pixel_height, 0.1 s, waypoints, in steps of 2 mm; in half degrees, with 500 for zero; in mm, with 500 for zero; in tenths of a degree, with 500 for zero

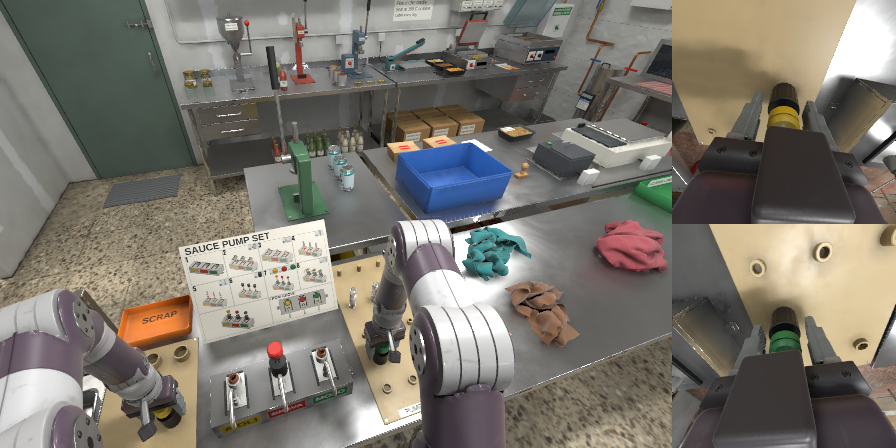R 126 825 433, 1 100 -1, 96 0 29, 58. L -404 826 278, 0 100 0, 95 0 30, 58. Base. Camera 1698, 0 65 76, 100 0 0

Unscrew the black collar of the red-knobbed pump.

R381342455500500500500 L161407453500500500500 B500500500
